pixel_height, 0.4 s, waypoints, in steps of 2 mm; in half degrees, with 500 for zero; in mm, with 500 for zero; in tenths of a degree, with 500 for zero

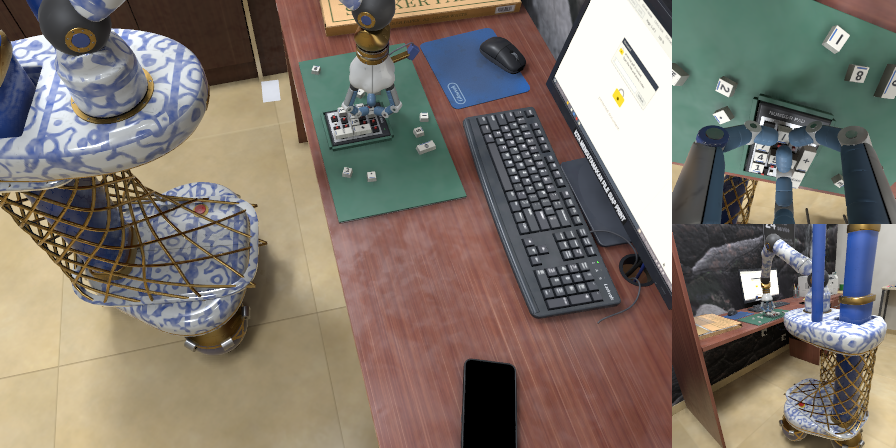R 35 883 812, 0 100 0, -3 0 -100, 13, tips 0 -16 133, 12 7 132, -12 7 132. Base. Camera 1672, -4 85 52, 100 4 0

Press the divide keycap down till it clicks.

R370110394500500500498t500503500i499500500m501500500 B500500500
